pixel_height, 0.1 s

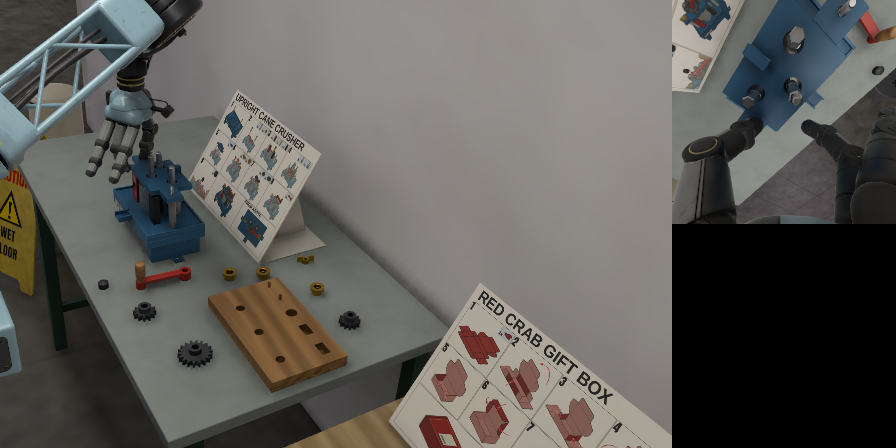R -397 779 1506, 0 100 0, -36 0 -93, 51, tips 0 -41 176, 30 122 160, 0 34 178, -30 121 160. Base. Camera 973, 5 52 85, 100 -10 0

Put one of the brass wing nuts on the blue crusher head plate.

R124155193499496500497t500504500i500503497m500500500r500503497 B500500500
